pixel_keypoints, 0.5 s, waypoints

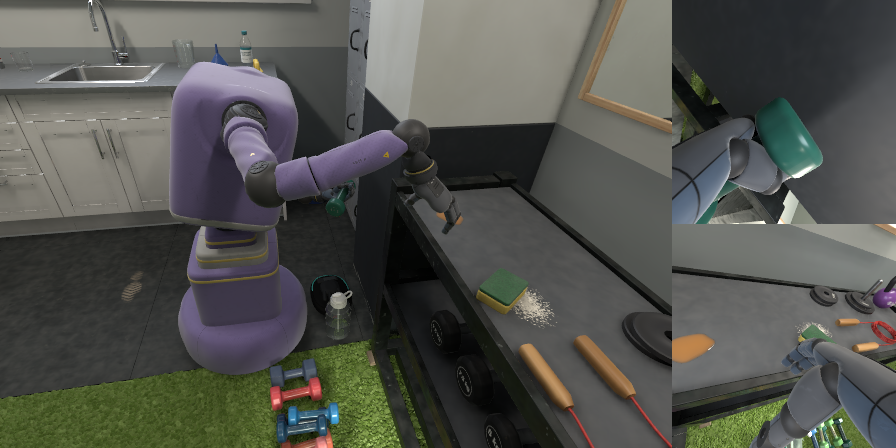R 207 -22 807, -13 55 82, 81 54 -24, 83, tips 16 -11 104, 26 92 107, 7 92 107. L 56 -154 1427, 62 -52 -58, -72 -68 -16, 0, tips 17 -40 103, 26 -43 105, 7 -43 105. Camera 1380, 2 -83 -56

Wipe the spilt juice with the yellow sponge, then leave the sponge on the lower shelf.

R653442411618500416666531367t500500500i500500500m500500500 L495465497511436498515441498t504475485i500517489m500508496
